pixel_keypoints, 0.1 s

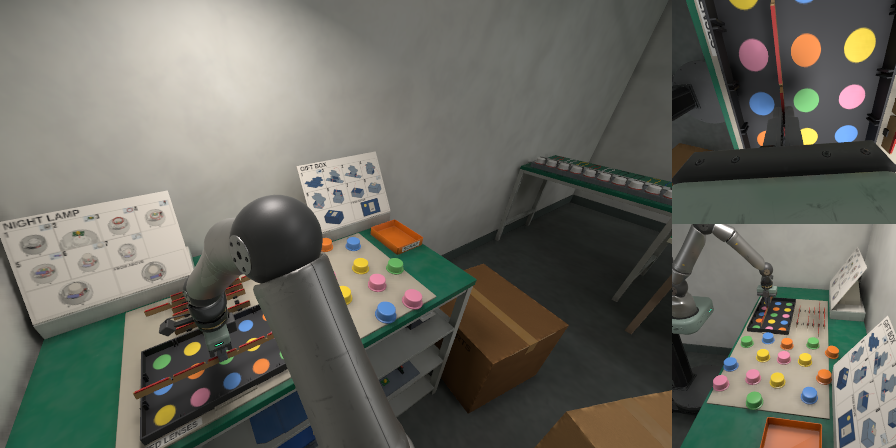R -286 328 682, -3 87 50, -52 -44 73, 2. Base. Camera 708, 0 -86 -52

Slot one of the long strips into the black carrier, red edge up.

R378646503387698507386691499
